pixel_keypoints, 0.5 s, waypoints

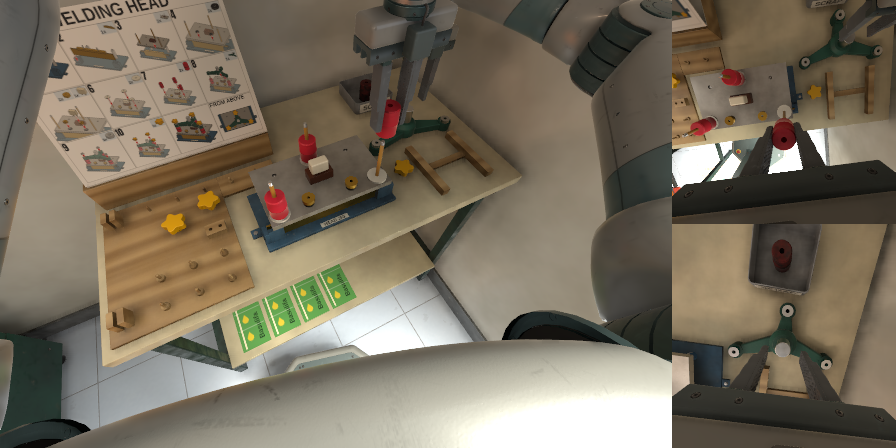R 200 -333 735, 0 52 85, 90 -37 23, 58. L 91 -185 491, 0 53 85, 90 -37 23, 36. Base. Camera 549, 0 -52 -85

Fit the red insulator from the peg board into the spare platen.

R586240499 L564245523562344516540354521 B500500500
